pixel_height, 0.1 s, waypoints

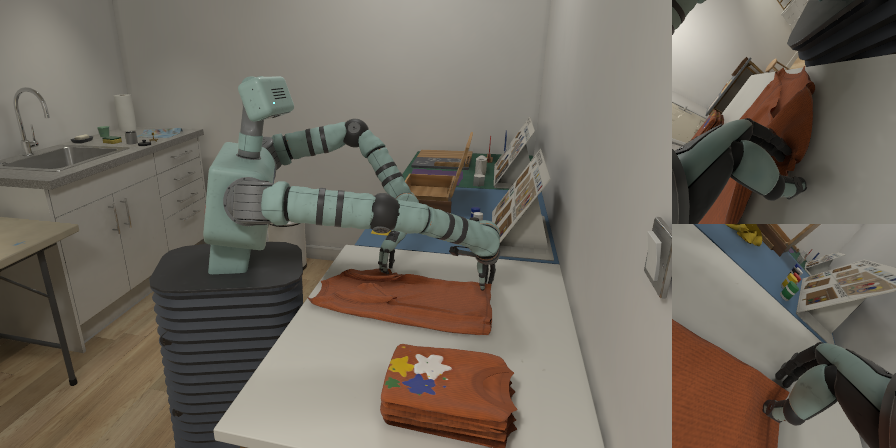R 402 674 1281, 0 100 0, 52 0 85, 28, tips 12 19 104, 18 60 106, 3 59 105. L 139 673 1396, -1 100 -3, 51 4 86, 32, tips 13 -17 105, 17 -62 106, 3 -62 105. Base. Camera 690, -1 35 94, 100 3 0

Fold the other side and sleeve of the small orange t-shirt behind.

R484283015500500500501t500501501i500500500m500500500 L387267017500500500499t500500500i500500500m500500501 B500500501
